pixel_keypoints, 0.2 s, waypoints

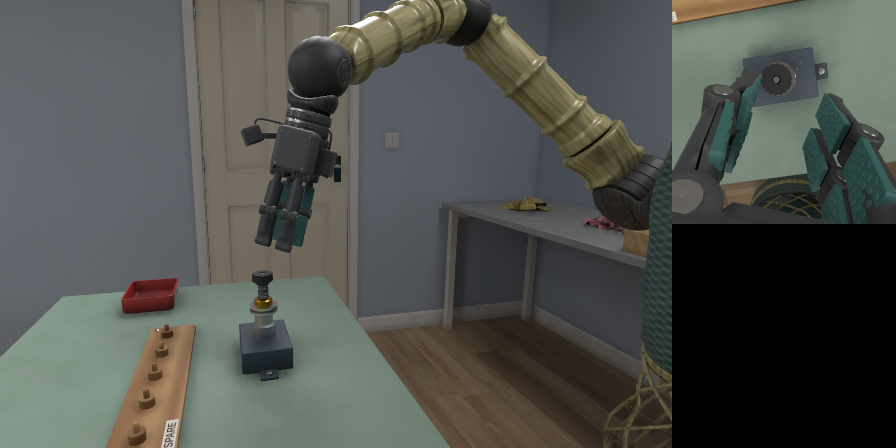R -77 13 614, -24 96 14, 19 -9 98, 46. Camera 313, 0 -98 -19

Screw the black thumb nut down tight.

R487361516454482478464478531
